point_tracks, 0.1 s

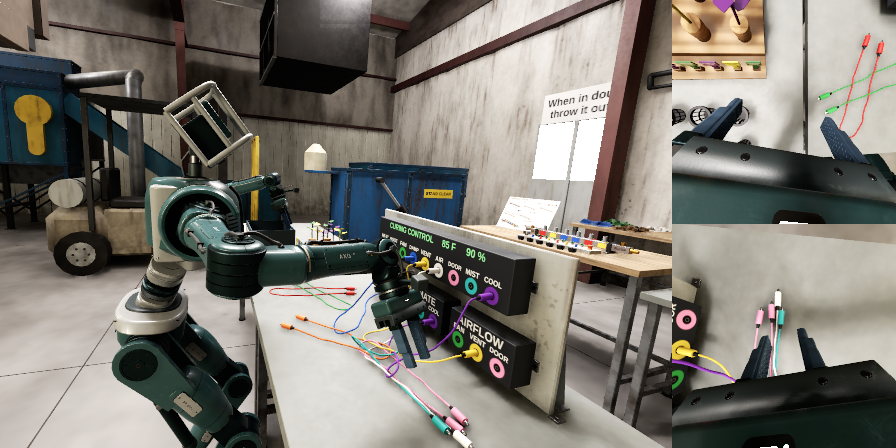R 156 257 629, 31 92 -22, -73 8 -68, 37. L -212 0 1465, 32 93 19, 10 17 -98, 110. Base. Camera 469, 5 -99 -16
0: (394.1, 295.4, 0.656)
1: (423.8, 350.5, 0.649)
2: (407.2, 361.2, 0.609)
10: (278.5, 197.9, 1.441)
11: (287.3, 225.5, 1.401)
12: (288.6, 220.6, 1.528)
base: (0.000, 0.000, 0.000)

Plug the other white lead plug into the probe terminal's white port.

0: (422.7, 313.9, 0.626)
1: (453.2, 374.9, 0.610)
2: (433.1, 385.2, 0.578)
10: (278.6, 197.9, 1.442)
11: (287.4, 225.5, 1.401)
12: (288.6, 220.6, 1.528)
